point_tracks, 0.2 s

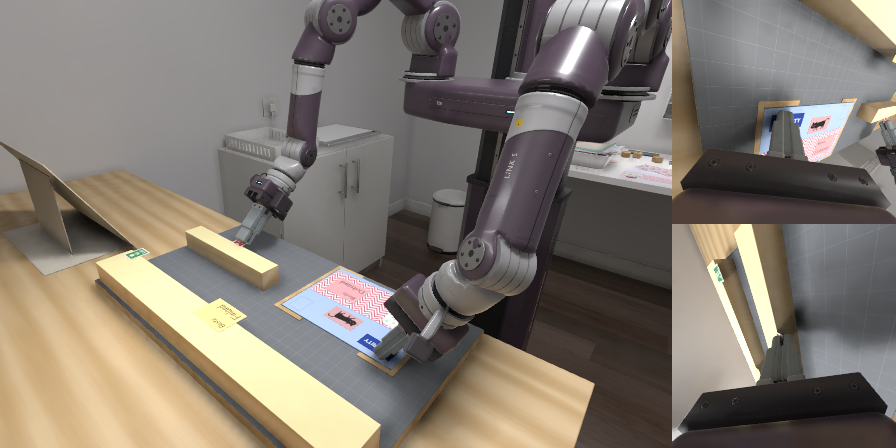R -190 28 822, -49 84 -24, 43 47 78, 3. L 73 180 574, -46 62 63, -63 -73 27, 0. Base. Camera 438, 2 -91 -42
0: (274.1, 189.1, 0.851)
1: (240.7, 233.7, 0.813)
2: (247.5, 238.6, 0.831)
10: (436.0, 306.4, 0.498)
11: (380.4, 341.1, 0.577)
12: (389.5, 352.3, 0.571)
base: (0.000, 0.000, 0.000)

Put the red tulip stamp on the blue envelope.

0: (273.6, 189.0, 0.850)
1: (240.5, 234.0, 0.813)
2: (246.3, 238.2, 0.829)
10: (435.3, 308.3, 0.500)
11: (379.9, 342.9, 0.578)
12: (389.0, 354.1, 0.573)
